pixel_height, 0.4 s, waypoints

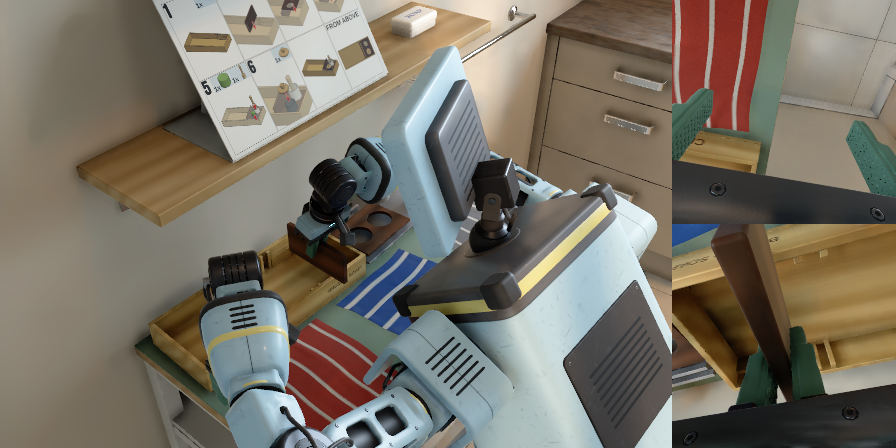R -82 930 1129, -23 95 21, -70 -1 -71, 12. L -169 858 731, 0 100 0, -69 0 -72, 110. Base. Camera 1052, -2 61 79, 100 4 0

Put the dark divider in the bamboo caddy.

R286250112501498501494 L251373194
